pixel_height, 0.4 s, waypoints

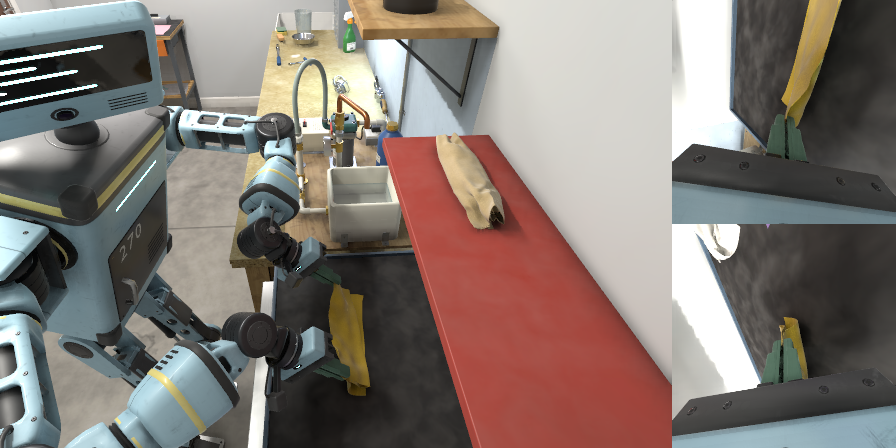R 13 690 351, 72 69 4, -69 72 -5, 2. L -1 688 571, 73 68 4, -68 73 -3, 2. Base. Camera 746, 0 67 74, 100 0 0

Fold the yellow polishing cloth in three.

R330377034500500504498 L324286036500500503498 B500500500
